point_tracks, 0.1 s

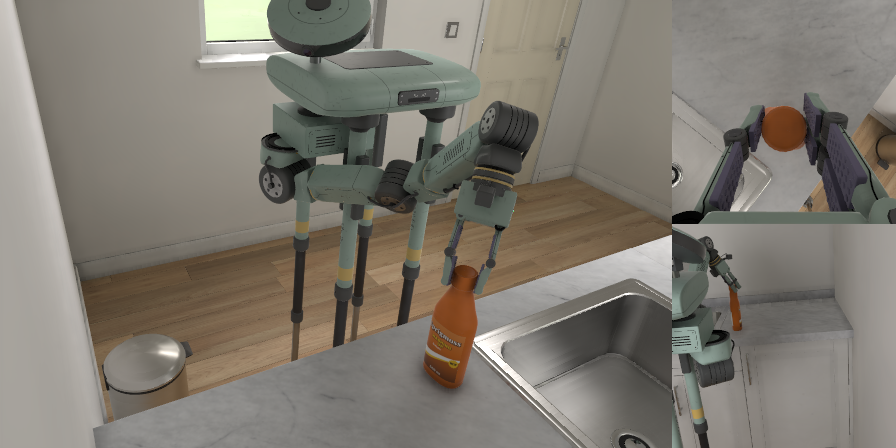R 202 85 814, -27 96 2, -91 -26 31, 37. Camera 679, 7 -87 -49
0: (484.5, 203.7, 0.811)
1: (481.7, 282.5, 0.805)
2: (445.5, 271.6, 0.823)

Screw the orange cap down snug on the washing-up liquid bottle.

0: (484.7, 206.7, 0.811)
1: (488.6, 287.6, 0.803)
2: (438.7, 272.3, 0.828)
